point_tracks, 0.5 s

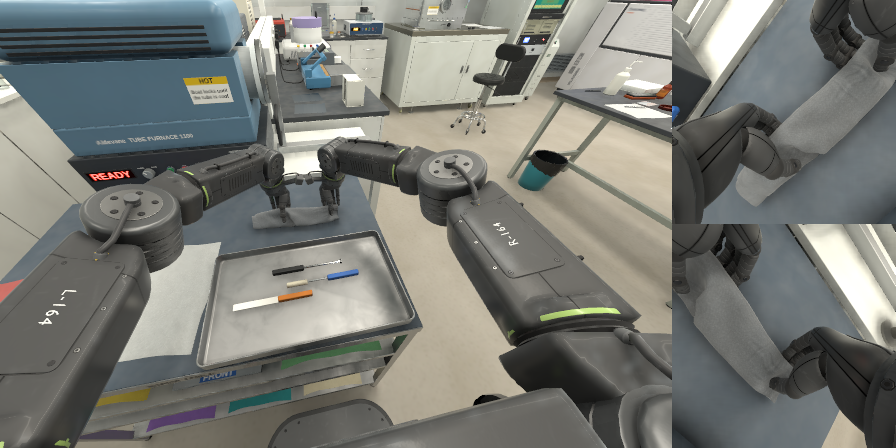R -20 -43 707, 14 90 41, -33 -34 88, 16, tips 13 26 105, 17 55 105, 3 53 105, -11 54 102, -24 55 92. L -156 -24 688, 2 92 39, 4 39 -92, 30, tips 13 -18 105, 18 -61 106, 3 -61 105, -10 -62 102, -23 -63 92. Base. Camera 506, 0 -69 -72
0: (322.4, 171.7, 0.658)
1: (330.4, 211.2, 0.691)
2: (327.0, 207.9, 0.723)
3: (0.013, 0.026, 0.105)
4: (0.017, 0.055, 0.105)
5: (0.003, 0.053, 0.105)
6: (-0.011, 0.054, 0.102)
7: (-0.024, 0.055, 0.092)
10: (279.7, 176.0, 0.641)
11: (283.0, 218.2, 0.665)
12: (285.7, 212.3, 0.711)
13: (0.013, -0.018, 0.105)
14: (0.018, -0.061, 0.106)
15: (0.003, -0.061, 0.105)
16: (-0.010, -0.062, 0.102)
17: (-0.023, -0.063, 0.092)
base: (0.000, 0.000, 0.000)

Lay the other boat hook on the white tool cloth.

0: (322.6, 169.6, 0.653)
1: (331.1, 210.1, 0.684)
2: (326.1, 205.0, 0.728)
3: (0.013, 0.016, 0.105)
4: (0.017, 0.062, 0.105)
5: (0.003, 0.062, 0.105)
6: (-0.011, 0.063, 0.102)
7: (-0.023, 0.064, 0.092)
10: (279.4, 174.1, 0.636)
11: (282.4, 217.1, 0.659)
12: (285.5, 209.6, 0.714)
13: (0.013, -0.012, 0.105)
14: (0.018, -0.066, 0.106)
15: (0.003, -0.066, 0.105)
16: (-0.010, -0.068, 0.102)
17: (-0.023, -0.069, 0.092)
